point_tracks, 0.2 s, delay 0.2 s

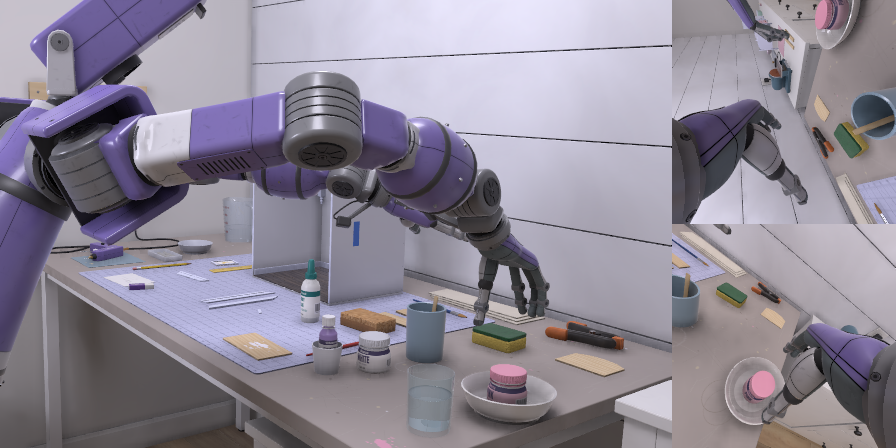R 262 138 1198, -2 99 16, 80 -8 59, 95, tips 15 -8 124, 21 101 126, 4 102 126, -12 103 122. L 202 18 1473, 56 42 71, -75 -12 66, 71, tips 15 12 123, 15 -104 124, 7 -44 74, -10 -40 66. Camera 482, 3 -99 -16
0: (506.8, 235.6, 1.179)
1: (477.2, 316.7, 1.164)
2: (526.6, 305.8, 1.232)
3: (0.015, -0.008, 0.124)
4: (0.021, 0.101, 0.126)
5: (0.004, 0.102, 0.126)
6: (-0.012, 0.103, 0.122)
10: (409.3, 204.8, 1.387)
11: (420.4, 229.2, 1.502)
12: (460.0, 235.4, 1.443)
13: (0.015, 0.012, 0.123)
14: (0.015, -0.104, 0.124)
15: (0.007, -0.044, 0.074)
16: (-0.010, -0.040, 0.066)

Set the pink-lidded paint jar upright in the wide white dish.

0: (499.2, 214.7, 1.162)
1: (468.8, 296.6, 1.147)
2: (519.3, 287.0, 1.215)
3: (0.015, -0.008, 0.125)
10: (409.3, 204.6, 1.387)
11: (420.3, 229.1, 1.502)
12: (459.9, 235.3, 1.443)
13: (0.016, 0.012, 0.123)
14: (0.015, -0.105, 0.124)
16: (-0.010, -0.040, 0.065)
